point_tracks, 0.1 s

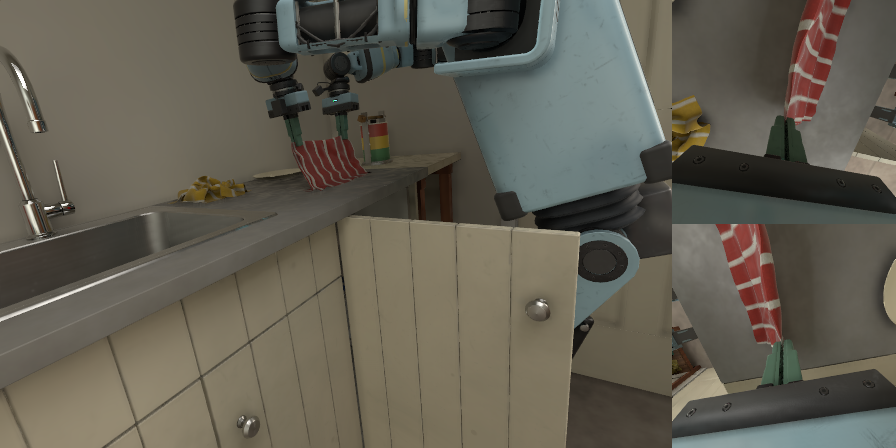R 22 -280 1112, 10 98 16, -80 -2 60, 2. L -105 -222 946, 21 92 32, 81 2 -59, 2. Base. Camera 1064, -12 -96 -26
0: (338.5, 95.7, 1.093)
1: (344.9, 134.5, 1.106)
2: (339.3, 135.4, 1.119)
10: (284.6, 94.6, 0.907)
11: (299.1, 140.3, 0.939)
12: (293.0, 141.3, 0.952)
base: (0.000, 0.000, 0.000)

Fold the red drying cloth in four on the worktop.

0: (339.0, 86.5, 1.082)
1: (342.2, 126.6, 1.102)
2: (336.8, 126.9, 1.114)
10: (284.8, 83.6, 0.896)
11: (295.7, 131.2, 0.936)
12: (290.1, 131.4, 0.947)
